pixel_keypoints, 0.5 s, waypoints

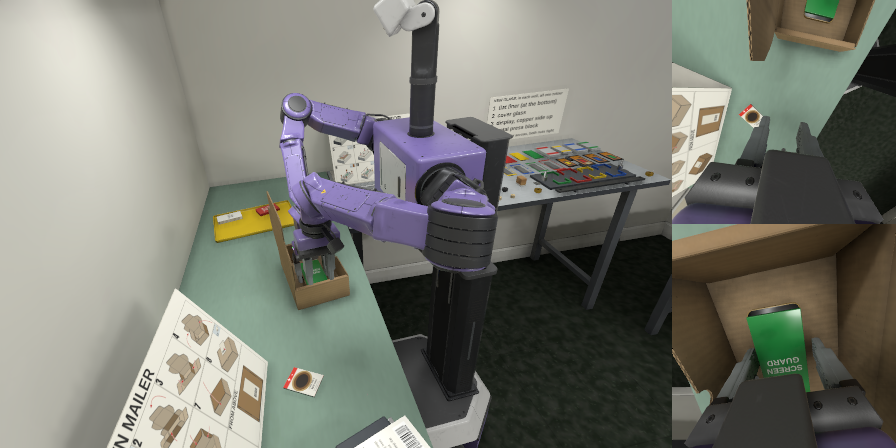R -72 158 1172, 10 89 44, -94 23 -24, 76. L -38 120 870, 4 86 51, 94 -20 26, 40. Base. Camera 1555, -7 -86 -51

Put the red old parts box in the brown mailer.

R469502477491547479459559476 L480510500 B500500500
